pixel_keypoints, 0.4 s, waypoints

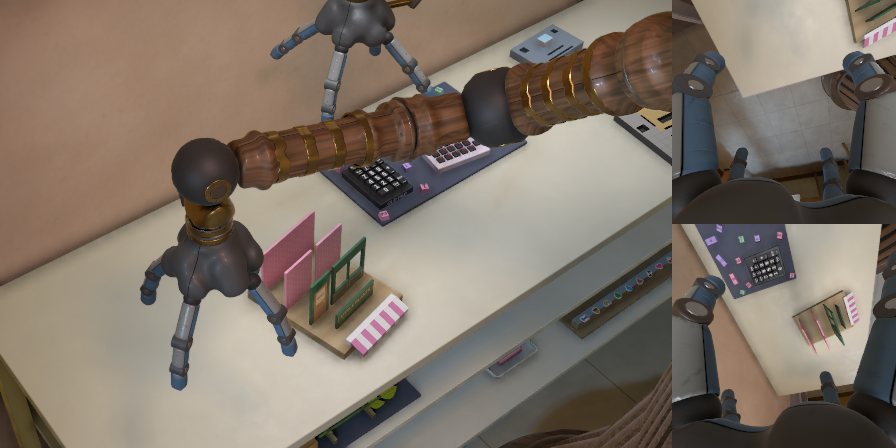R 28 -249 1818, -3 70 71, -39 65 -65, 195, tips 0 -110 179, 145 0 159, 0 109 179, -145 0 159. L -166 134 1457, -3 70 71, 39 -65 65, 195, tips 0 110 179, 110 0 179, 0 -110 179, -110 0 179. Base. Camera 1469, 3 -70 -72

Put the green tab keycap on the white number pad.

R521191509533230506503326511t500513500i502500499m500488500r498500499 L377555500415564500344727500 B500500500
